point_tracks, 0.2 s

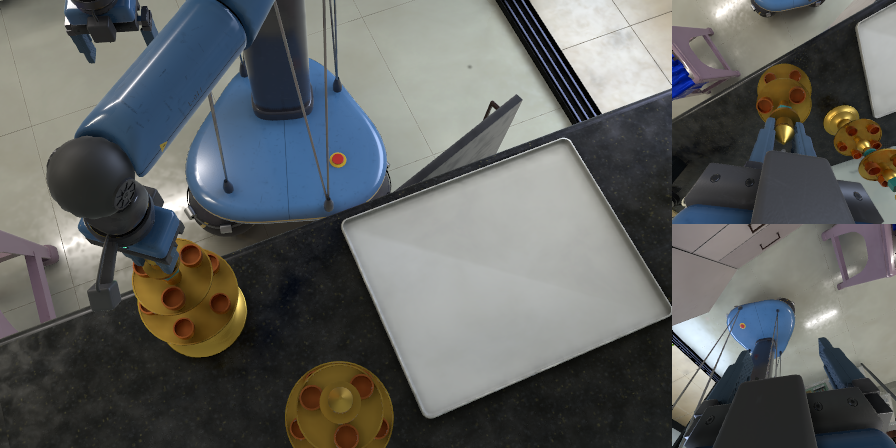R -345 -282 1043, 0 37 93, -100 7 -3, 94. L -223 40 794, 0 37 93, 96 25 -10, 27. Base. Camera 1062, 0 -37 -93
0: (96.7, -2.1, 0.931)
1: (157.4, 47.0, 1.044)
2: (86.6, 51.3, 1.041)
10: (124.9, 219.1, 0.683)
11: (172.0, 260.4, 0.792)
12: (136.8, 250.7, 0.796)
base: (0.000, 0.000, 0.000)

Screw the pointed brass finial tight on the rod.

0: (96.6, -2.4, 0.931)
1: (157.3, 46.8, 1.044)
2: (86.5, 51.1, 1.041)
10: (124.5, 218.2, 0.682)
11: (177.5, 260.9, 0.791)
12: (130.7, 248.7, 0.797)
